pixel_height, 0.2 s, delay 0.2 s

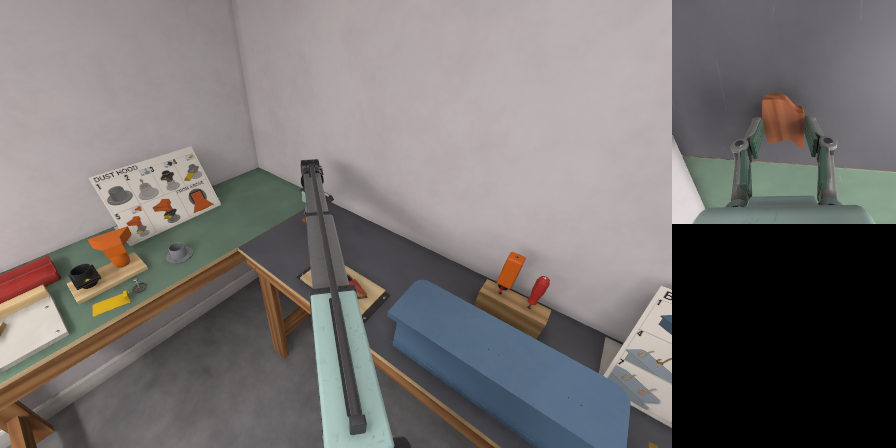R -99 757 1074, 0 100 0, -54 0 -84, 51. Base. Camera 822, 0 60 80, 100 0 0

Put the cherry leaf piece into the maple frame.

R320226081499511500487 B500500500
